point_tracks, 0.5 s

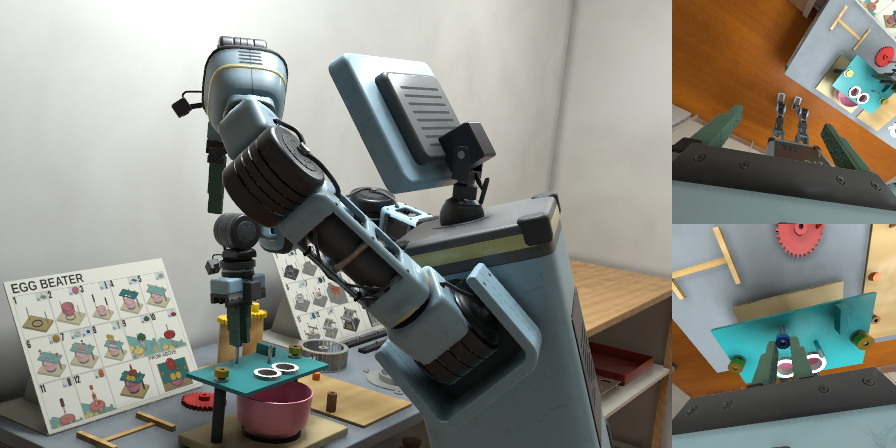R -187 221 1869, 2 100 8, 57 -8 82, 18. L -158 -35 1449, -9 98 16, 26 -13 96, 110. Base. Camera 1544, 9 -98 -16
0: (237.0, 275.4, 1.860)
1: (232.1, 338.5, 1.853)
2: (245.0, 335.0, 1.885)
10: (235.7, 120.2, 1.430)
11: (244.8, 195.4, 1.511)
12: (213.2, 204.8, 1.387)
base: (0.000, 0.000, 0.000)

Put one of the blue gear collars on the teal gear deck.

0: (236.7, 279.6, 1.861)
1: (234.9, 341.8, 1.862)
2: (241.6, 340.0, 1.879)
